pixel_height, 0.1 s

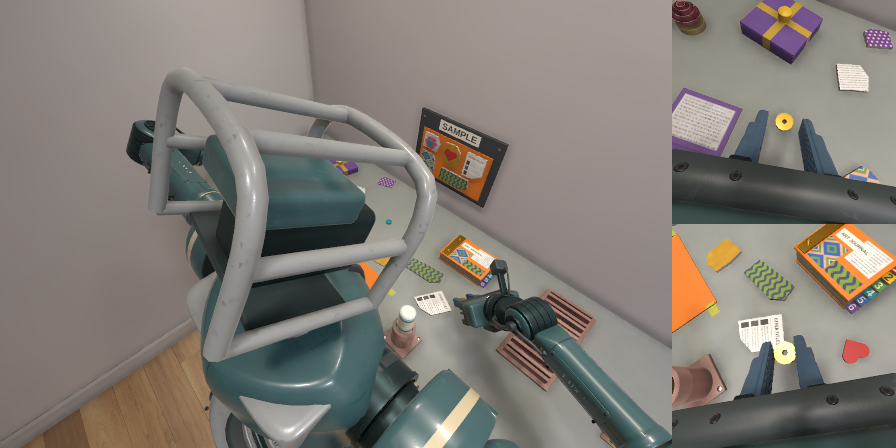R 269 696 388, -19 77 61, 96 1 29, 23. L -118 721 843, 43 73 53, 76 2 -65, 36. Base. Camera 774, -3 73 68, 100 4 0

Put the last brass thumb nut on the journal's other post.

R460284076500516500497 L309185053 B500500500
